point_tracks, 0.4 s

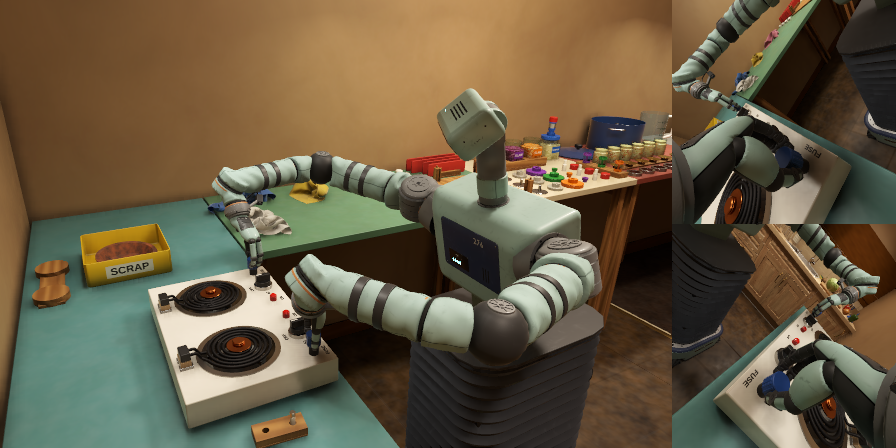R -211 93 1277, -1 93 37, 50 33 -80, 21, tips 12 22 105, 21 56 105, 3 54 105. L -43 221 973, -1 93 37, 16 37 -91, 21, tips 12 -21 104, 20 -55 105, 4 -55 105. Base. Camera 663, 1 -93 -37
0: (249.0, 215.3, 1.232)
1: (248.7, 256.6, 1.293)
2: (254.6, 262.8, 1.260)
3: (0.012, 0.022, 0.105)
4: (0.021, 0.056, 0.105)
5: (0.003, 0.054, 0.105)
10: (312.7, 282.6, 0.929)
11: (314.1, 344.0, 0.955)
12: (311.5, 331.6, 0.992)
13: (0.012, -0.021, 0.104)
14: (0.020, -0.055, 0.105)
15: (0.004, -0.055, 0.105)
base: (0.000, 0.000, 0.000)

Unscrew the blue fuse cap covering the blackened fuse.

0: (248.9, 215.3, 1.233)
1: (248.8, 255.9, 1.298)
2: (254.2, 263.5, 1.257)
3: (0.012, 0.018, 0.104)
4: (0.021, 0.061, 0.106)
5: (0.002, 0.059, 0.105)
10: (312.4, 284.3, 0.931)
11: (315.5, 346.6, 0.953)
12: (310.3, 332.1, 0.998)
13: (0.013, -0.018, 0.104)
14: (0.020, -0.060, 0.105)
15: (0.004, -0.060, 0.105)
base: (0.000, 0.000, -0.001)
